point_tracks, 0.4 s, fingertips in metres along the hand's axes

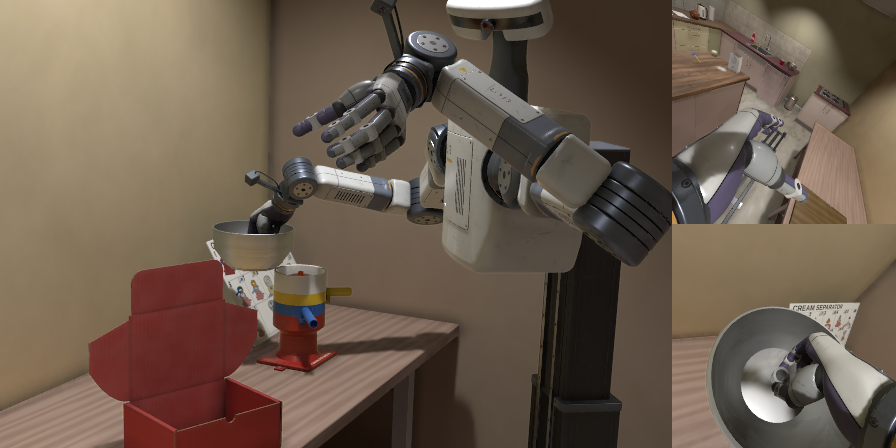R -187 67 2194, -27 96 6, -43 -17 89, 10, tips 15 29 124, 16 64 125, 6 45 63, -10 43 56, -22 42 51. L -22 -104 1115, -85 48 -20, -33 -19 92, 96, tips 15 12 123, 21 -106 124, 4 -106 125, -13 -107 122, -28 -104 102. Base. Camera 723, 3 -98 -18
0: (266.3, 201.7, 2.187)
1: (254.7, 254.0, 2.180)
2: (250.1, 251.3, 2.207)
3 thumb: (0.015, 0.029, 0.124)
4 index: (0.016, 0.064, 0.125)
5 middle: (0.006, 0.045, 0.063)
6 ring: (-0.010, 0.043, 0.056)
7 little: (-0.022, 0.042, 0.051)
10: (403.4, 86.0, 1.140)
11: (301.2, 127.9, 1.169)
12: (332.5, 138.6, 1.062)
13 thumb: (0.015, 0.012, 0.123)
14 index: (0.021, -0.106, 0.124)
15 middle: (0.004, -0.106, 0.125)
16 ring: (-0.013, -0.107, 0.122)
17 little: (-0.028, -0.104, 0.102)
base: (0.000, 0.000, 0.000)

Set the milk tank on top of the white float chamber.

0: (305.3, 202.6, 2.222)
1: (293.0, 253.6, 2.222)
2: (290.2, 251.8, 2.240)
3 thumb: (0.019, 0.061, 0.111)
4 index: (0.021, 0.032, 0.110)
6 ring: (-0.011, 0.043, 0.055)
7 little: (-0.021, 0.041, 0.051)
10: (403.5, 85.9, 1.140)
11: (301.3, 127.9, 1.169)
12: (332.8, 138.5, 1.062)
